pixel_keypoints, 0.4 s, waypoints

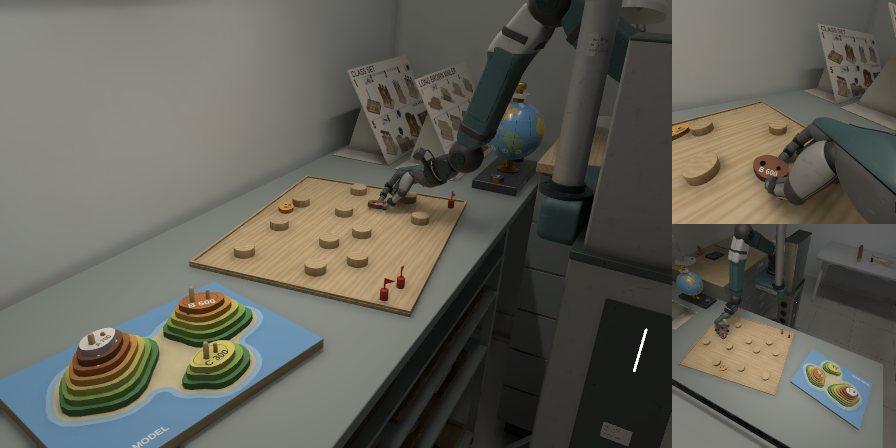R 119 -53 1412, -65 73 21, -18 -41 89, 14, tips 17 28 124, 16 68 125, 7 45 64. Base. Camera 541, 3 -91 -40

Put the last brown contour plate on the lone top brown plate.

R582397494549456498548451490t500519494i502480494m500500499 B500500500
